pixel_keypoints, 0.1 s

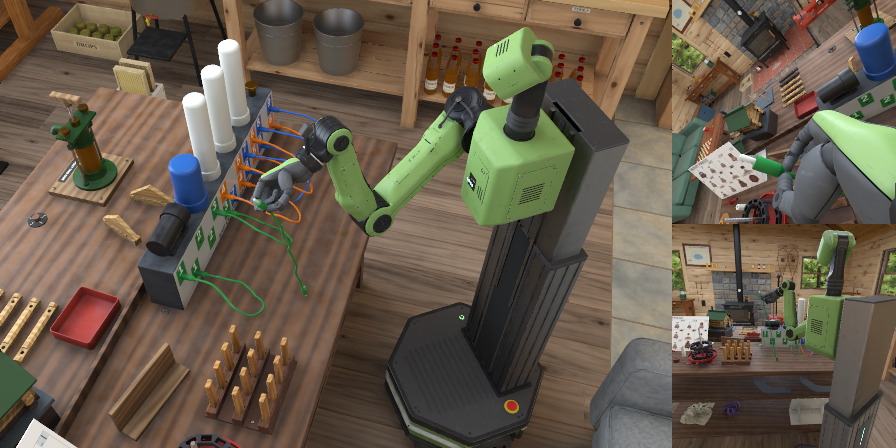R -149 -21 1431, -25 91 -34, -82 0 58, 0, tips 17 37 106, 19 53 108, 7 45 63, -11 43 56. Base. Camera 2345, 0 -65 -76

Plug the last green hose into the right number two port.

R441405481427478476420479477t503515491i503486491m500499501r500500500
